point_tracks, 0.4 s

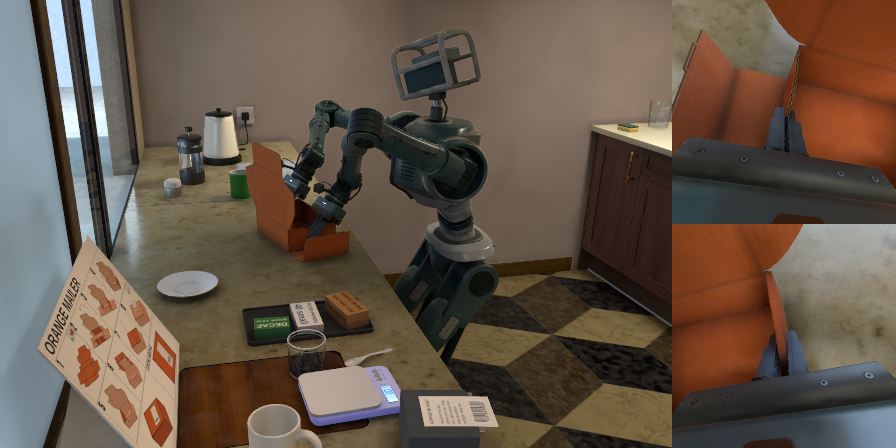R -184 -38 1987, -53 85 -2, -50 -30 82, 11. L -75 40 1802, -55 84 -2, -49 -30 82, 2. Base. Camera 692, 0 -94 -34
0: (297.7, 179.8, 1.988)
1: (280.0, 212.6, 1.974)
2: (276.0, 210.0, 1.999)
10: (331.9, 202.4, 1.804)
11: (307.6, 235.5, 1.811)
12: (311.0, 237.9, 1.793)
base: (0.000, 0.000, 0.000)

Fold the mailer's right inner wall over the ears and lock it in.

0: (295.6, 190.4, 1.997)
1: (278.6, 223.5, 1.985)
2: (274.8, 220.9, 2.009)
10: (329.9, 206.0, 1.803)
11: (307.3, 239.9, 1.814)
12: (310.3, 242.1, 1.797)
